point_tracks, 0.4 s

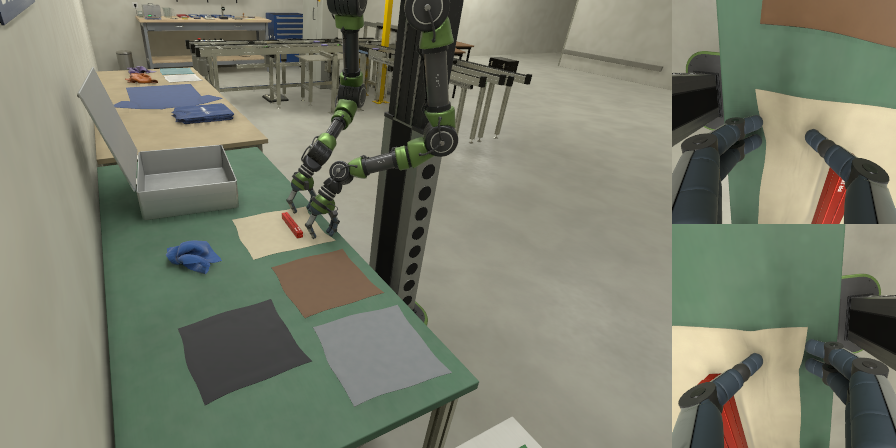R -134 -63 1662, -4 86 51, 89 -20 42, 46, tips 0 -32 145, 12 31 146, -12 30 147. L -51 32 1508, -4 86 51, -88 21 -42, 46, tips 0 32 145, 12 -31 147, -12 -31 146. Base. Camera 817, 4 -86 -51
0: (301.5, 179.9, 1.600)
1: (293.8, 208.8, 1.648)
2: (308.9, 205.7, 1.675)
3: (0.000, -0.032, 0.145)
4: (0.012, 0.031, 0.146)
5: (-0.012, 0.030, 0.147)
10: (321.8, 202.6, 1.447)
11: (312.8, 233.8, 1.494)
12: (329.1, 229.9, 1.522)
13: (0.000, 0.032, 0.145)
14: (0.012, -0.031, 0.147)
15: (-0.012, -0.031, 0.146)
base: (0.000, 0.000, 0.000)

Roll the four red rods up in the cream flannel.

0: (300.9, 180.6, 1.601)
1: (295.7, 208.9, 1.653)
2: (306.1, 206.7, 1.672)
3: (0.000, -0.017, 0.142)
4: (0.012, 0.020, 0.144)
5: (-0.012, 0.019, 0.144)
10: (321.1, 203.4, 1.447)
11: (312.9, 234.4, 1.496)
12: (327.9, 230.7, 1.521)
13: (0.000, 0.028, 0.145)
14: (0.012, -0.028, 0.146)
15: (-0.012, -0.029, 0.146)
